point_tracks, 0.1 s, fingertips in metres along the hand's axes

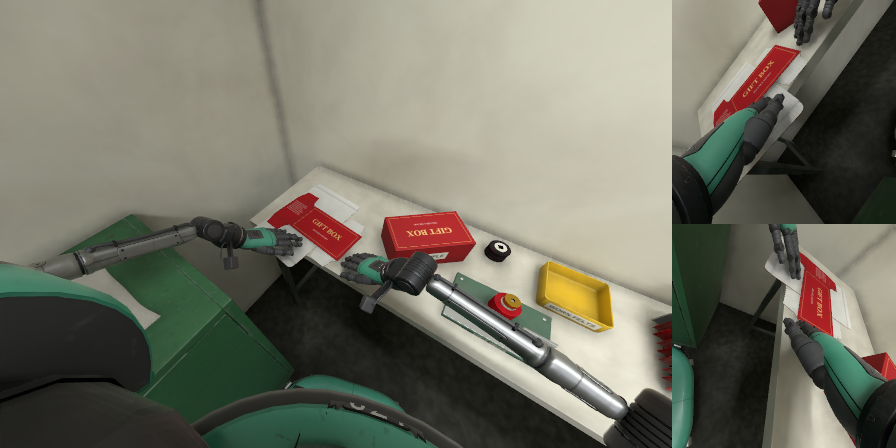R 87 178 606, 7 71 70, -58 -54 60, 30, tips 55 104 74, 27 144 97, 4 153 102, -17 145 97, -40 123 86. L -200 110 685, -1 67 74, -85 39 -37, 31, tips 55 -104 74, 26 -144 97, 4 -155 100, -18 -144 99, -40 -123 86. Base. Head 15 45. Camera 1354, -2 -66 -75
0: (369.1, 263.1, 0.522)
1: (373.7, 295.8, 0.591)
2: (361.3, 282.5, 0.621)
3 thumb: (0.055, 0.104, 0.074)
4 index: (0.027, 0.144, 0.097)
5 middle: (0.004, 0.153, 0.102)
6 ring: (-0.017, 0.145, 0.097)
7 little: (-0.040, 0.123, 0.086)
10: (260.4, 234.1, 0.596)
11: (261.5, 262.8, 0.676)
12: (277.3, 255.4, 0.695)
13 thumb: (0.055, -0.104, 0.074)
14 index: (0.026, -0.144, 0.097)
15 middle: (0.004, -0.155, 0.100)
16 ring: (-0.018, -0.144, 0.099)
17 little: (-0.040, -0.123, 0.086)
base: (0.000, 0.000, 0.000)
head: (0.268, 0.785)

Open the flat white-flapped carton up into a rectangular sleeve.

0: (368.7, 263.8, 0.525)
1: (373.3, 296.3, 0.594)
2: (361.1, 283.1, 0.624)
4 index: (0.026, 0.144, 0.097)
5 middle: (0.004, 0.153, 0.101)
7 little: (-0.040, 0.123, 0.085)
10: (261.6, 236.1, 0.603)
11: (263.0, 264.2, 0.681)
12: (274.2, 259.4, 0.695)
14 index: (0.027, -0.144, 0.096)
15 middle: (0.006, -0.139, 0.115)
16 ring: (-0.018, -0.145, 0.096)
17 little: (-0.040, -0.123, 0.085)
